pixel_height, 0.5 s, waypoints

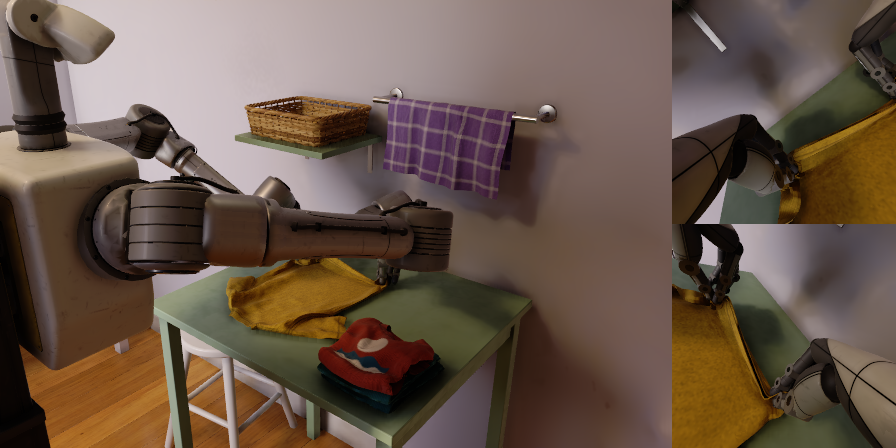R 121 636 1259, -7 99 -8, 19 9 98, 0, tips 18 46 134, 27 55 136, 5 54 137, -11 51 131. L -54 623 1379, 7 99 8, -65 11 -75, 0, tips 18 -48 133, 27 -54 136, 7 -59 137, -11 -51 132. Base. Camera 662, 0 36 93, 100 0 0

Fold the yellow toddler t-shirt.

R383277026500500500500t503527487i493481492m500488494r500500500 L315252041498466497500t503474487i493519491m499512494r500500500 B500500500
